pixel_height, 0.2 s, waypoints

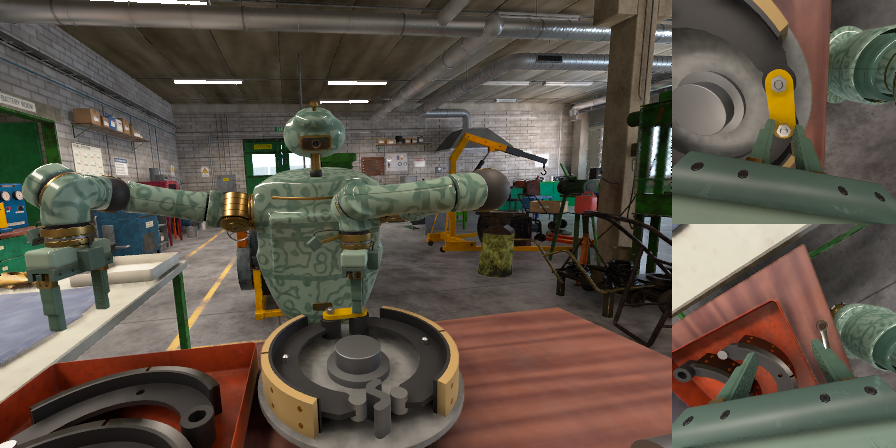R -452 205 509, -1 100 1, 9 -1 100, 74. L 35 253 612, 1 100 0, 17 0 99, 26. Base. Camera 358, -1 14 99, 100 4 0

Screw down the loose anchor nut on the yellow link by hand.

R081311153 L357302106500468500474 B500500500
